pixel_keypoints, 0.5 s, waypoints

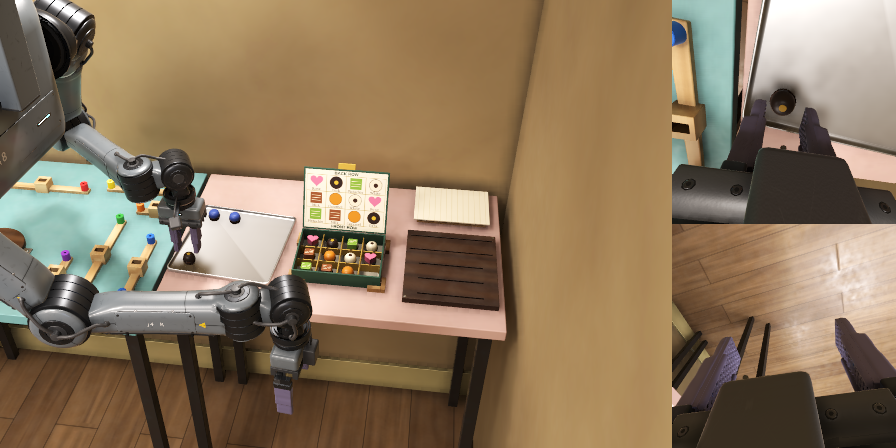R -77 290 1326, 0 78 62, -23 60 -76, 94. L -339 48 1674, 0 78 62, 99 8 -10, 35. Base. Camera 1131, 0 -78 -62

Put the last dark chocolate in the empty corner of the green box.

R454669500 L346478508364541508341538508 B500500500
